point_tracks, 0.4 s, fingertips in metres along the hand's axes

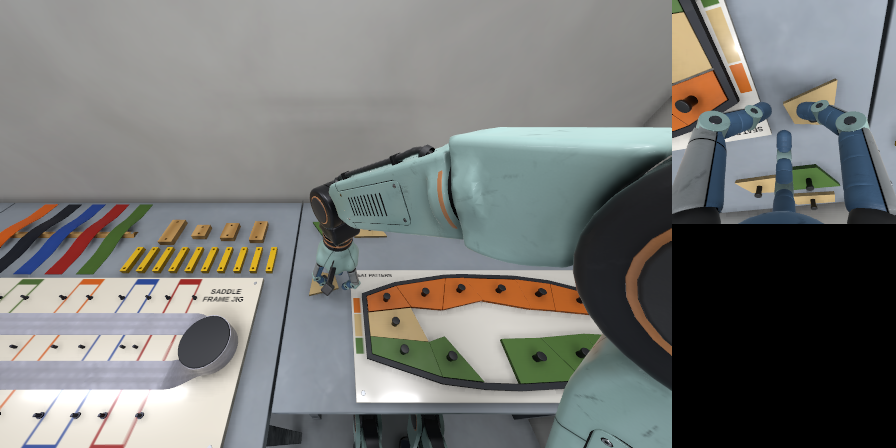R 4 137 558, 0 70 72, -74 -48 47, 31, tips 0 -24 147, 21 12 147, -20 12 147. Base. Head 0 46. Camera 562, 0 -70 -72
0: (336.8, 248.5, 0.472)
1: (344.5, 284.3, 0.546)
2: (329.1, 272.0, 0.570)
3 thumb: (0.000, -0.024, 0.147)
4 index: (0.021, 0.012, 0.147)
5 middle: (-0.020, 0.012, 0.147)
base: (0.000, 0.000, 0.000)
head: (0.001, 0.802)

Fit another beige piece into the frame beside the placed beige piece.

0: (320.5, 243.9, 0.497)
1: (330.5, 277.8, 0.573)
2: (315.2, 267.2, 0.595)
5 middle: (-0.021, 0.012, 0.147)
